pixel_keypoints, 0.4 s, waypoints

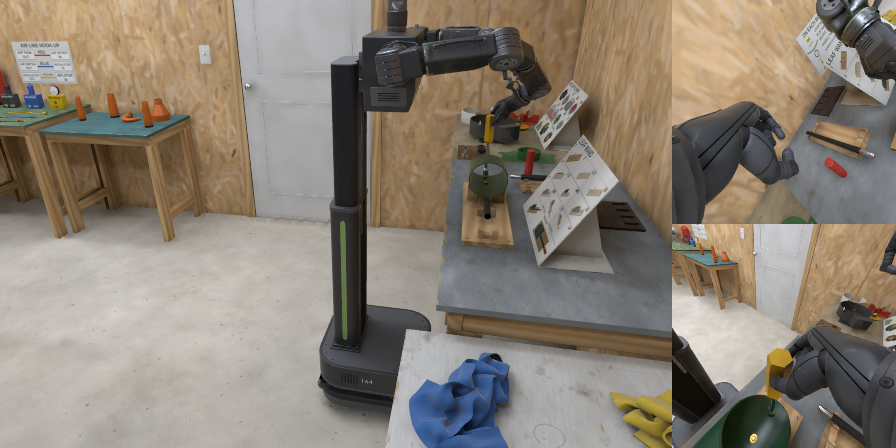R 549 -359 1740, -50 79 34, -6 -43 90, 12, tips 12 24 104, 12 59 105, 5 38 53, -9 36 47, -18 35 43. L 679 -545 1879, 18 94 29, -70 -8 71, 8, tips 15 -25 90, 15 -54 92, 5 -36 62, -8 -34 55, -18 -33 50. Base. Camera 1595, -3 -90 -43

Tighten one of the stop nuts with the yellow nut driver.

R674305502654351505652349499t505538479i510455472m500500500r500499500l501499501 L673237500673287498678285502t500500500i500500500m500500500r500500500l500500499 B500500500
